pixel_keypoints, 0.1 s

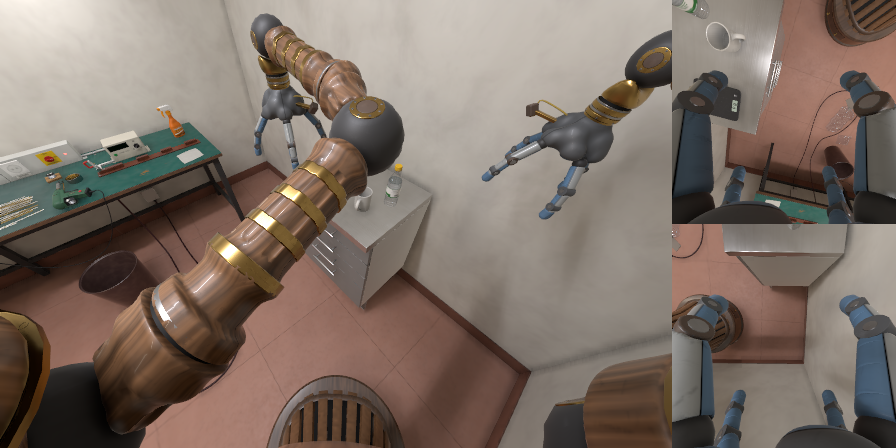R 514 -116 608, -11 56 82, 99 10 7, 195, tips 0 -110 179, 109 0 179, 0 109 179, -109 0 179. L -146 -259 747, 3 62 78, 22 76 -61, 195, tips 0 110 179, 110 0 179, 0 -110 179, -110 0 179. Camera 769, 0 -66 -75

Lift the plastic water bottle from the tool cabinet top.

R731377501 L448326500t500499500i499500500m500501500r501500500
